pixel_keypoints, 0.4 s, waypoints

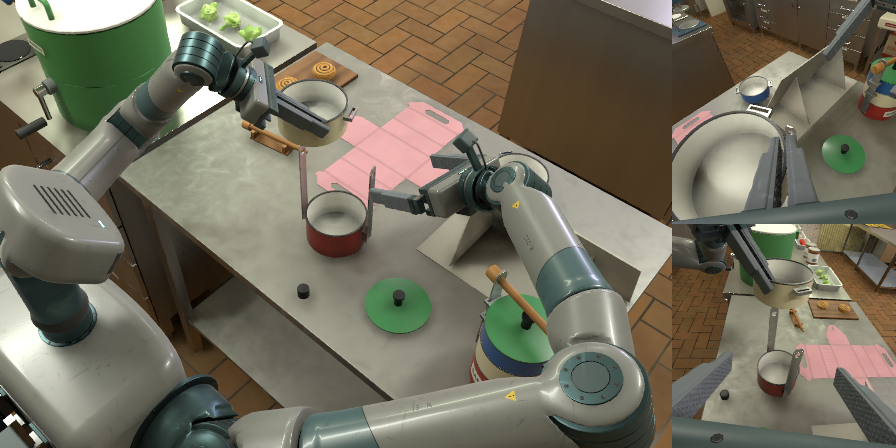R 124 -79 1137, -50 -14 85, 80 -46 40, 128. L -29 -178 1212, 76 35 56, 14 75 -65, 7. Base. Camera 1163, 1 -65 -76

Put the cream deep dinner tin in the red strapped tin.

R616439500537458500601403500 L454356524505407519505395516 B500500500
